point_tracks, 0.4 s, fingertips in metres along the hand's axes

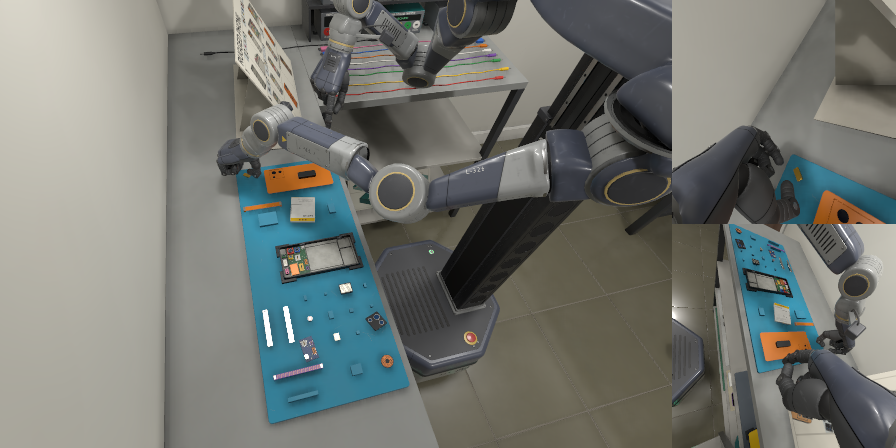R 1 -300 930, 5 43 90, -51 79 -35, 0, tips 33 78 94, 29 110 122, 5 40 64, -10 37 59, -22 38 55. L -233 -128 918, -5 57 82, 92 34 -18, 11, tips 18 -28 106, 17 -66 108, 7 -43 74, -10 -40 66, -21 -39 60. Base. Camera 1518, 5 -57 -82
0: (332.9, 67.1, 0.821)
1: (337.2, 102.8, 0.933)
2: (333.2, 108.0, 0.926)
3 thumb: (0.033, 0.078, 0.094)
4 index: (0.029, 0.110, 0.122)
5 middle: (0.005, 0.040, 0.064)
6 ring: (-0.010, 0.037, 0.059)
7 little: (-0.022, 0.038, 0.055)
10: (234.1, 135.9, 0.820)
11: (248.1, 174.4, 0.915)
12: (237.1, 170.4, 0.921)
13 thumb: (0.018, -0.028, 0.106)
14 index: (0.017, -0.066, 0.108)
15 middle: (0.007, -0.043, 0.074)
16 ring: (-0.010, -0.040, 0.066)
17 little: (-0.021, -0.039, 0.060)
base: (0.000, 0.000, 0.000)

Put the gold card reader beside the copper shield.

0: (332.9, 67.0, 0.822)
1: (337.2, 102.7, 0.933)
2: (333.2, 108.0, 0.926)
3 thumb: (0.033, 0.078, 0.095)
7 little: (-0.022, 0.037, 0.055)
10: (236.1, 138.3, 0.832)
11: (249.7, 176.1, 0.928)
12: (238.9, 172.1, 0.933)
